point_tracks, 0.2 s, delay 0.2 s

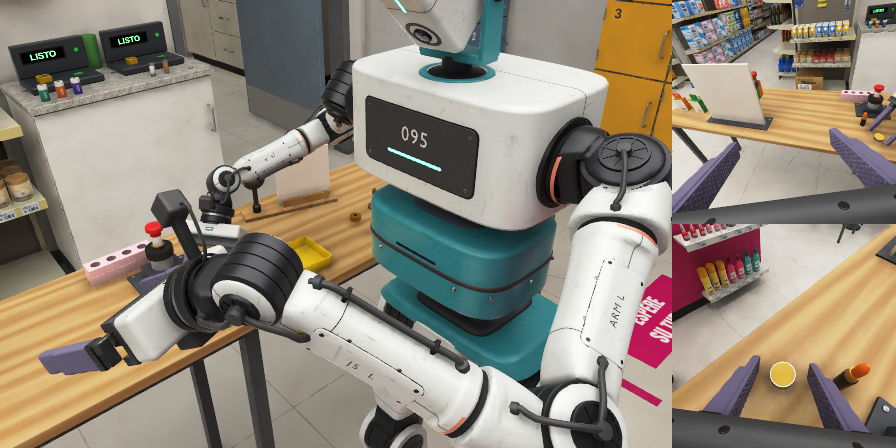R -274 162 1135, -14 98 -17, -97 -10 24, 68. L -255 108 623, -74 24 63, 48 -46 74, 128. Base. Camera 1531, -4 -86 -51
0: (210.5, 244.9, 1.156)
1: (219.9, 305.8, 1.125)
2: (180.4, 300.1, 1.146)
10: (164.8, 304.0, 0.548)
11: (153.8, 284.2, 0.678)
12: (48.5, 363.5, 0.568)
base: (0.000, 0.000, 0.000)

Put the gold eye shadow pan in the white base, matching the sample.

0: (210.6, 244.8, 1.156)
1: (211.3, 304.5, 1.129)
2: (188.9, 301.2, 1.141)
10: (164.9, 304.0, 0.548)
11: (153.8, 284.1, 0.678)
12: (48.5, 363.4, 0.568)
